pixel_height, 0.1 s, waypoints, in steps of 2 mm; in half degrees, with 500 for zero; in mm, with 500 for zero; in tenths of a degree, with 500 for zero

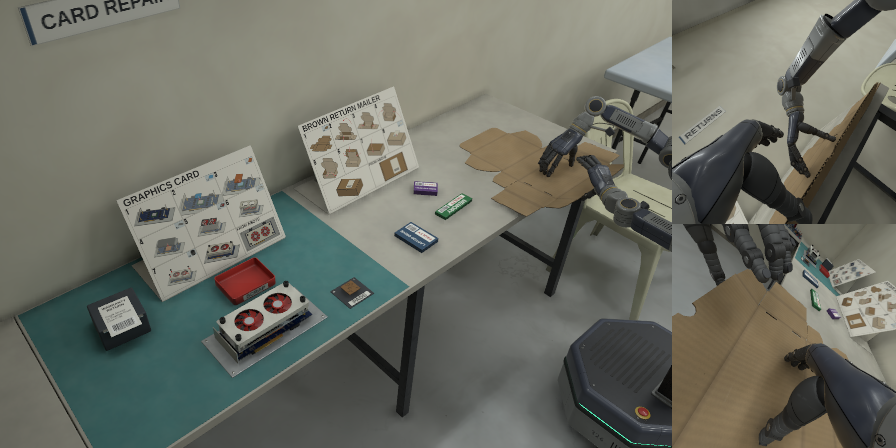R 787 1170 1746, -1 100 1, -86 -1 -51, 96, tips 15 -12 123, 21 106 124, 4 106 124, -13 107 122, -28 104 102. L 808 1106 1592, -31 59 75, -9 77 -64, 96, tips 17 18 121, 21 -106 124, 4 -106 125, -13 -107 122, -28 -104 102. Base. Camera 1988, 0 63 78, 100 0 0

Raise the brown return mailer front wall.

R559170403501500495500t500500500i500500500m499502501 L576166454494501495497t495490503i500500500 B500500500
